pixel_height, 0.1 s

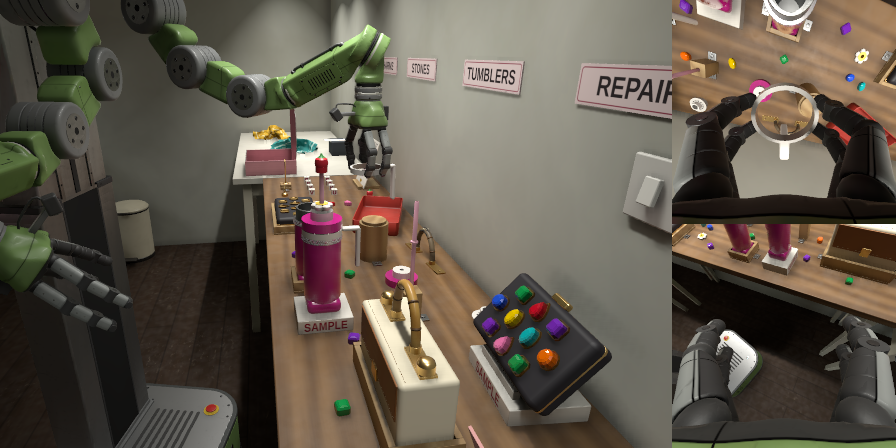R -334 322 592, 62 65 43, 56 2 -83, 126, tips 18 -74 147, 18 74 147, -18 74 147, -18 -74 147. L 71 243 1026, 1 100 0, -42 0 91, 62, tips 19 40 146, 18 -38 146, -18 -39 146, -18 41 147. Base. Camera 513, 0 35 94, 100 0 0

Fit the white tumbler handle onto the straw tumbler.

R104288190500500500500 L358168269501548501485t500492499i500518497m500519497r500478496 B500500500
